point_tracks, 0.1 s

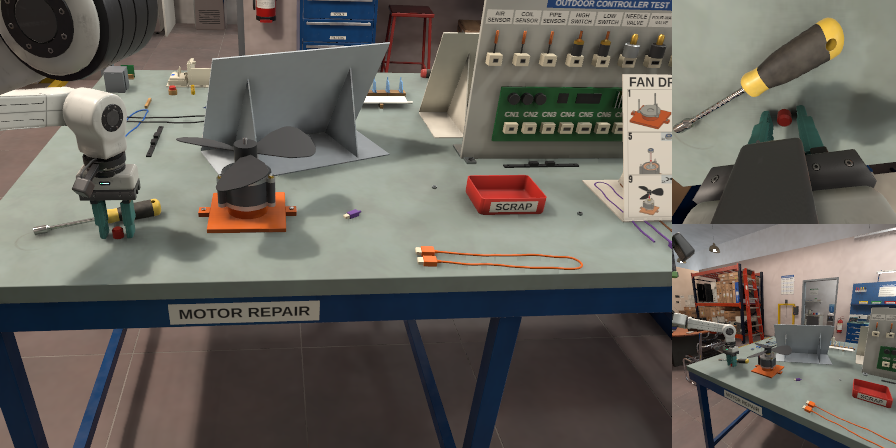R -403 10 1101, -3 86 51, 99 -2 10, 36. Base. Camera 1479, 4 -86 -51
0: (105.9, 169.4, 1.040)
1: (100.6, 228.7, 1.098)
2: (131.9, 228.1, 1.104)
base: (0.000, 0.000, 0.000)

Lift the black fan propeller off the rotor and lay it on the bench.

0: (105.2, 165.4, 1.036)
1: (100.0, 225.1, 1.095)
2: (131.4, 224.5, 1.100)
